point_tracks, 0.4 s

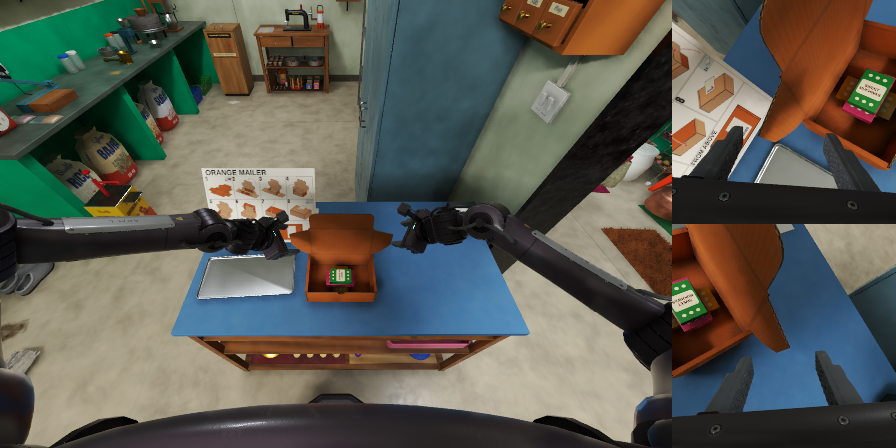R 195 30 737, -26 11 96, 46 -86 22, 60. L -144 47 756, 37 9 92, 46 85 -27, 78. Base. Head 0 50. Camera 1630, 0 -64 -77
0: (423.9, 229.4, 0.622)
1: (394.3, 244.5, 0.728)
2: (404.9, 221.5, 0.746)
10: (263.6, 236.8, 0.645)
11: (295.0, 252.2, 0.743)
12: (282.2, 224.8, 0.769)
base: (0.000, 0.000, 0.000)
head: (-0.002, 0.872)

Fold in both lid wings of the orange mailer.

0: (419.7, 225.8, 0.644)
1: (393.4, 244.0, 0.748)
2: (397.6, 219.4, 0.767)
10: (255.1, 227.2, 0.653)
11: (286.0, 245.7, 0.748)
12: (281.2, 217.4, 0.770)
